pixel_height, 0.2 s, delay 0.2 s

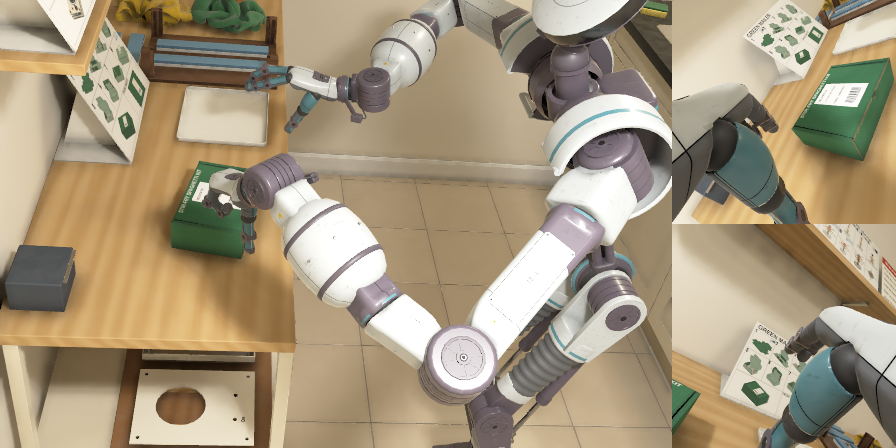R -43 1041 1789, -70 71 9, -70 -71 8, 119, tips 21 -14 152, 30 129 154, 6 130 155. L -102 1054 1337, -11 99 13, 67 17 -72, 85, tips 21 14 152, 21 -129 153, 9 -54 92. Base. Camera 1246, 7 61 79, 99 -11 0

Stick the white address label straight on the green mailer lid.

done
